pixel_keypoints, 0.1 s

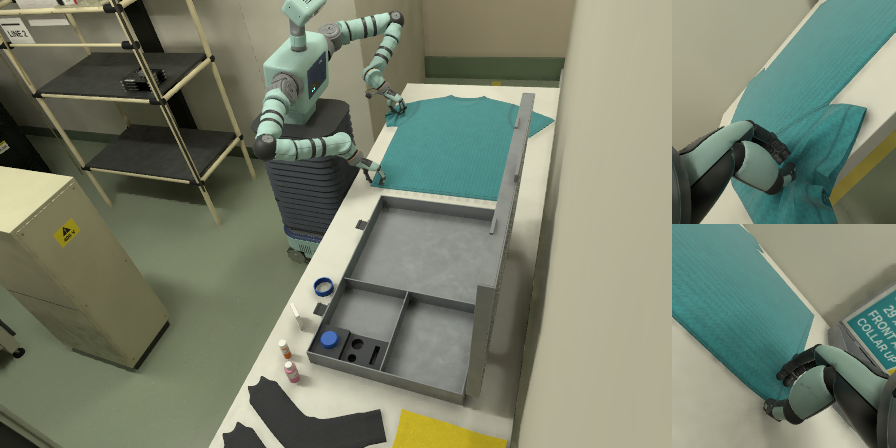R 152 -166 1843, 22 72 66, 90 11 -42, 28, tips 13 21 104, 18 60 105, 4 61 105. L 278 -506 2170, 20 72 67, -91 -12 40, 5, tips 14 -36 99, 17 -50 102, 3 -56 103. Base. Camera 1173, -17 -71 -68

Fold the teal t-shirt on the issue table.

R534398500536435497541435503t502528490i499482495m500490497 L557298500559333499561334501t501488496i500510497m501508498 B500500500
